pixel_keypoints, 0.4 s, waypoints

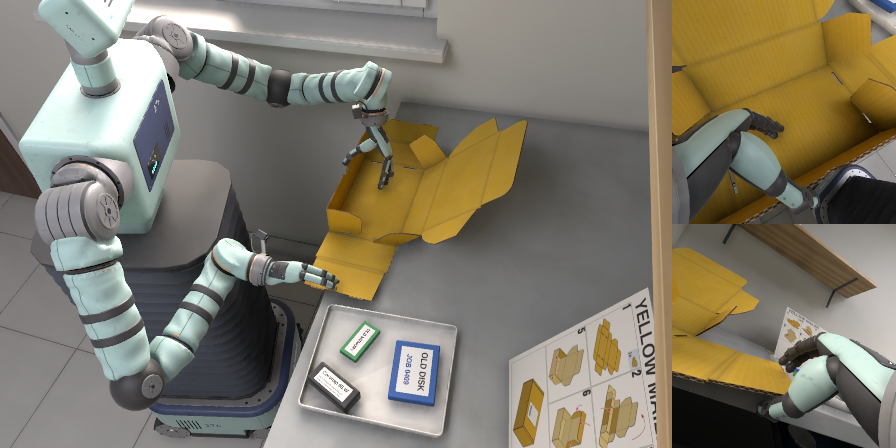R -22 119 1138, 82 38 43, 51 -12 -85, 50, tips 13 8 105, 18 71 105, 3 70 105. L 62 -116 1290, -54 74 40, -83 -53 -15, 81, tips 14 7 102, 18 -89 104, 3 -90 105. Base. Camera 952, -9 -65 -76

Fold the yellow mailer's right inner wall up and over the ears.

R434521457480549464499547456t500500500i500500500m500500500 L557365505509409504542443505t500499500i500500500m496488497 B500500500
